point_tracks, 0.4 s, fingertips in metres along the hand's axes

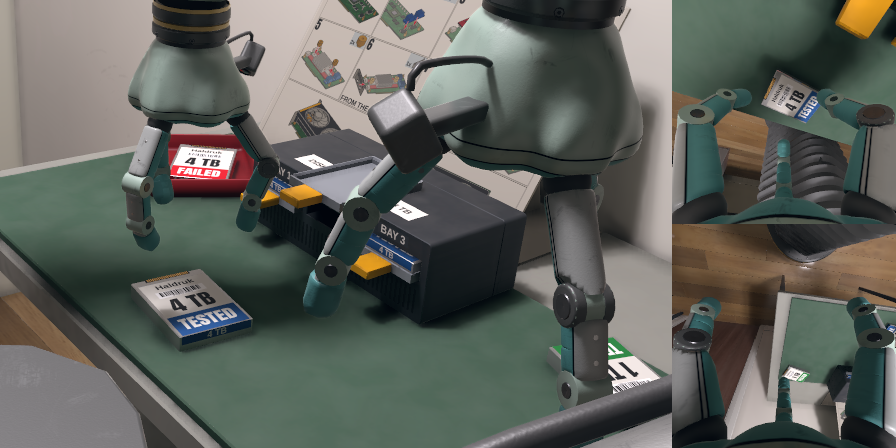R 74 47 462, -9 90 42, -31 -43 85, 142, tips 0 -82 147, 71 41 147, -71 41 147. L -126 -10 817, -9 90 43, 100 7 6, 83, tips 0 49 146, 42 -25 146, -43 -25 147. Camera 448, 9 -90 -43
0: (534.3, 77.4, 0.411)
1: (578.7, 423.7, 0.393)
2: (424.5, 244.5, 0.531)
3 thumb: (0.000, -0.082, 0.147)
4 index: (0.071, 0.041, 0.147)
5 middle: (-0.071, 0.041, 0.147)
10: (189.2, 73.1, 0.766)
11: (246.9, 214.8, 0.821)
12: (124.2, 206.6, 0.814)
13 thumb: (0.000, 0.049, 0.146)
14 index: (0.042, -0.025, 0.146)
15 middle: (-0.043, -0.025, 0.147)

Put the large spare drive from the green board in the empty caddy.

0: (535.5, 78.2, 0.412)
1: (579.9, 424.0, 0.394)
2: (425.6, 244.7, 0.531)
10: (187.1, 130.1, 0.772)
11: (244.3, 265.9, 0.829)
12: (122.4, 260.6, 0.818)
13 thumb: (0.000, 0.049, 0.147)
14 index: (0.043, -0.025, 0.146)
15 middle: (-0.042, -0.025, 0.147)
